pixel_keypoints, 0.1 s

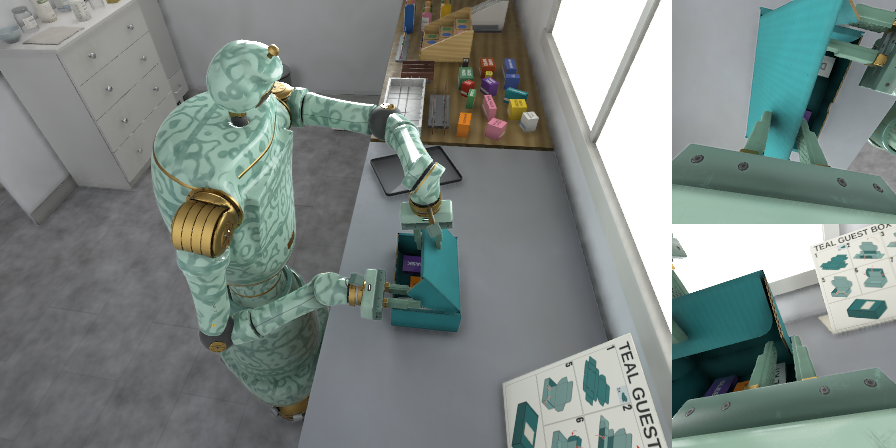R 184 172 959, 98 8 -17, -17 74 -65, 22. L 223 47 994, 21 70 69, -96 3 26, 34. Base. Camera 927, -7 -70 -72

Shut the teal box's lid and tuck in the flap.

R524601502 L588474500582528499602527501 B500500500
